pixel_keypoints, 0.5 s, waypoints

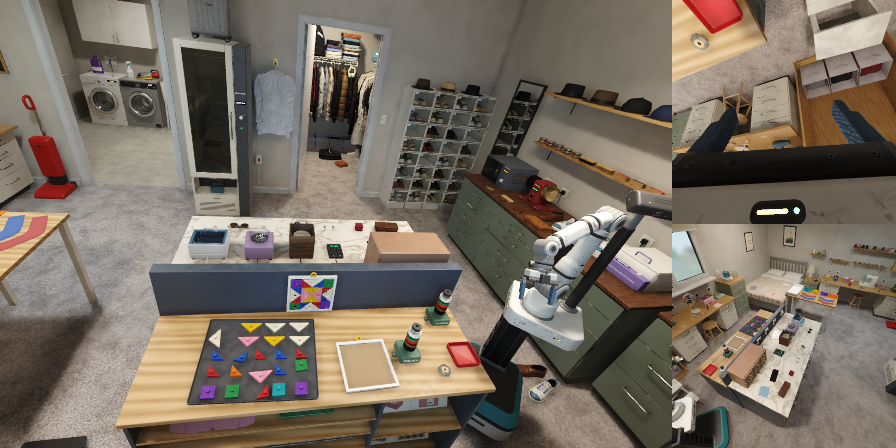R 846 320 1303, -18 98 1, 98 18 -6, 110. Base. Camera 1255, 13 -84 -53

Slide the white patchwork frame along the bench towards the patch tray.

R702570500682607500713615500 B552492361
